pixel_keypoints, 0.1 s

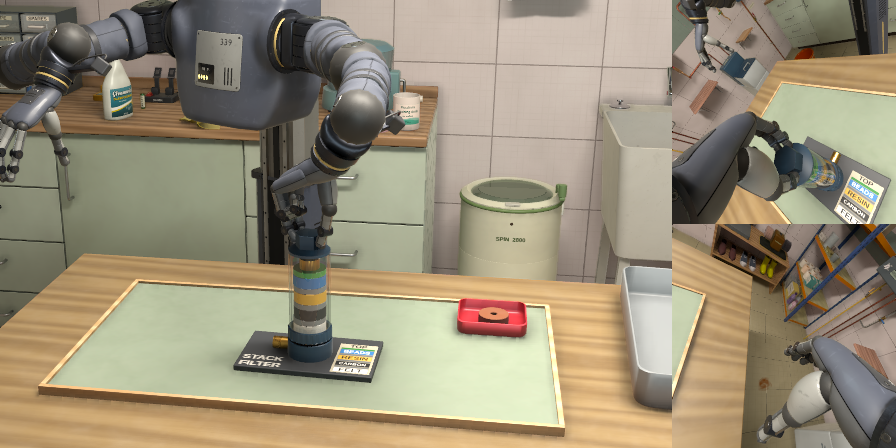R -510 -97 1664, 0 95 33, -58 27 -77, 96, tips 15 -12 123, 21 106 124, 4 106 125, -13 107 122, -28 104 102. L -40 17 1433, 0 95 32, 75 21 -63, 30, tips 15 -24 124, 24 -69 126, 7 -69 126, -10 -43 56, -22 -42 51. Base. Camera 693, 0 -95 -33

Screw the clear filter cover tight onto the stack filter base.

R195310500 L473399499482521503464512497t500501500i500499500m499500500r500500500l500500500 B500500500
